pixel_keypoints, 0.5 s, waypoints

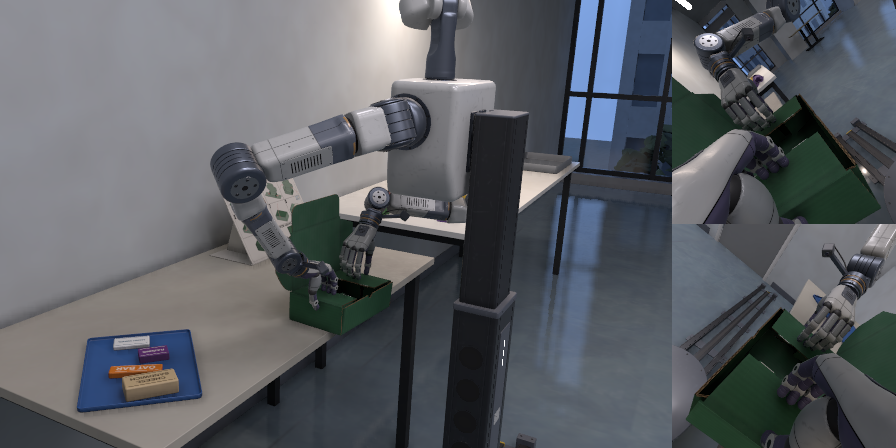R 74 141 1909, -5 97 23, -50 18 -85, 39, tips 18 20 124, 21 74 125, 4 74 126, -12 74 122, -27 77 109. L -32 197 1750, 13 87 48, -55 47 -69, 58, tips 15 -11 124, 21 -83 125, 4 -85 125, -12 -83 122, -28 -85 109. Base. Camera 1509, 3 -96 -26

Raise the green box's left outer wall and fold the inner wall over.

R526516505528572506517579502t483497499i500500500m500500500r500500500l500499500 L478556499479622504493598499t500501500i500500500m500502500r500500499l500500500 B500500500
